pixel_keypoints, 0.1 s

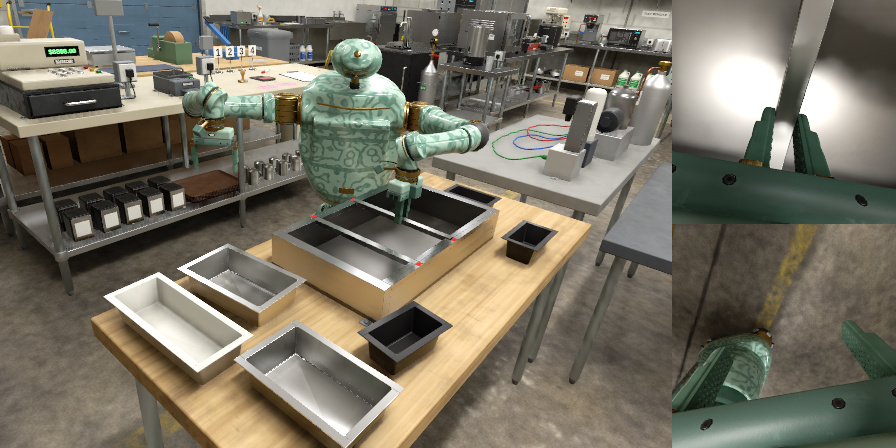R -372 -177 1417, -6 89 44, -100 -7 0, 110. L 187 -17 1324, -7 90 44, 65 -29 70, 19. Base. Camera 1431, 6 -89 -45

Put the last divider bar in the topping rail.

R377356500 L568434500565490496561493506 B500500500
